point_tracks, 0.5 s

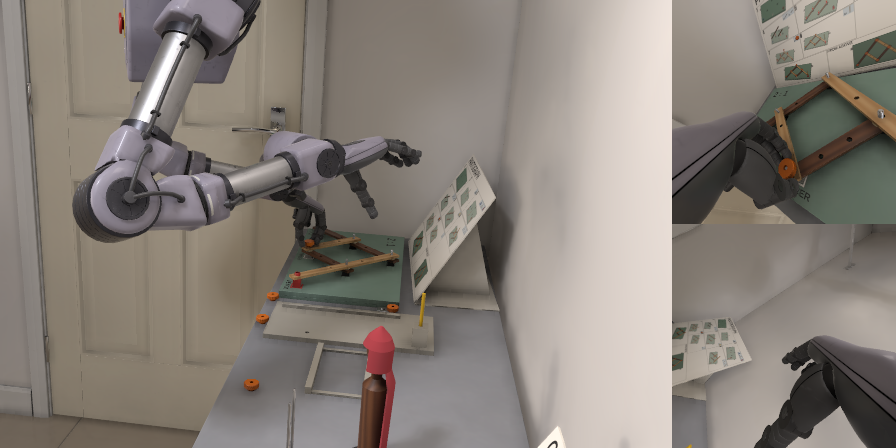R 91 -67 1323, 61 62 49, 48 -78 40, 96, tips 15 -12 123, 26 105 124, 5 106 125, -16 106 122, -40 102 103. L -69 41 1872, -6 95 30, -71 17 -68, 26, tips 15 -27 124, 22 -68 125, 5 -67 125, -12 -43 55, -28 -40 51. Base. Camera 690, 6 -95 -31
0: (345.5, 139.0, 1.265)
1: (371.6, 210.5, 1.300)
2: (401.1, 160.5, 1.347)
3: (0.015, -0.012, 0.123)
4: (0.026, 0.105, 0.124)
5: (0.005, 0.106, 0.125)
6: (-0.016, 0.106, 0.122)
7: (-0.040, 0.102, 0.103)
10: (310.1, 193.1, 1.836)
11: (300.7, 241.2, 1.856)
12: (314.3, 237.8, 1.887)
13: (0.015, -0.027, 0.124)
14: (0.022, -0.068, 0.125)
15: (0.005, -0.067, 0.125)
16: (-0.012, -0.043, 0.055)
17: (-0.028, -0.040, 0.051)
base: (0.000, 0.000, 0.000)

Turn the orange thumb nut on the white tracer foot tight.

0: (345.7, 138.9, 1.265)
1: (371.7, 210.5, 1.300)
2: (401.2, 160.5, 1.347)
10: (311.3, 193.0, 1.835)
11: (310.8, 242.3, 1.851)
12: (307.0, 236.1, 1.894)
16: (-0.012, -0.042, 0.056)
17: (-0.027, -0.040, 0.051)
